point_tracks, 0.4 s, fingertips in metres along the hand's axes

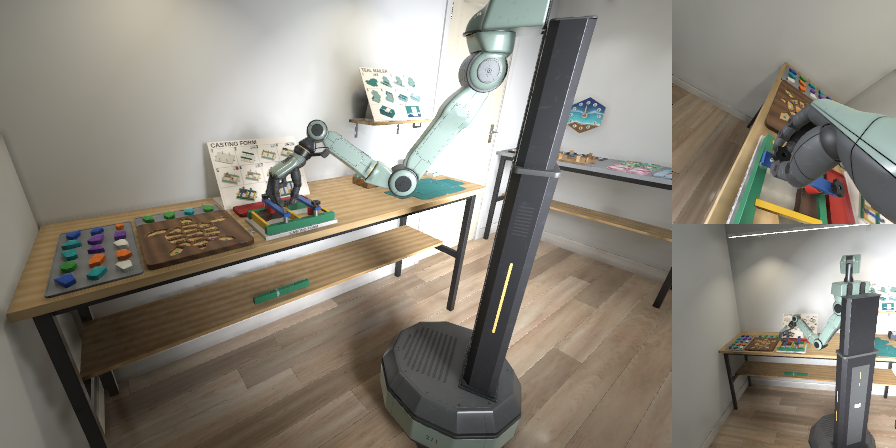R -176 -80 1106, -4 92 38, -89 14 -43, 23, tips 20 34 148, 32 75 150, 9 78 150, -13 51 67. Base. Camera 488, 1 -92 -39
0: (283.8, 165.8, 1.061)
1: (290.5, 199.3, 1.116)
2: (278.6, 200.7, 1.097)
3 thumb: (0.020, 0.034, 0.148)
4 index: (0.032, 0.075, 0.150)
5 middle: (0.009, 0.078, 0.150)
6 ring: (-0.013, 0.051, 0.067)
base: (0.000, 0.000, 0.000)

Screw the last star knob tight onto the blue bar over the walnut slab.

0: (283.5, 166.3, 1.060)
1: (288.1, 200.0, 1.112)
2: (280.3, 200.9, 1.100)
3 thumb: (0.023, 0.064, 0.138)
4 index: (0.029, 0.059, 0.145)
5 middle: (0.008, 0.063, 0.144)
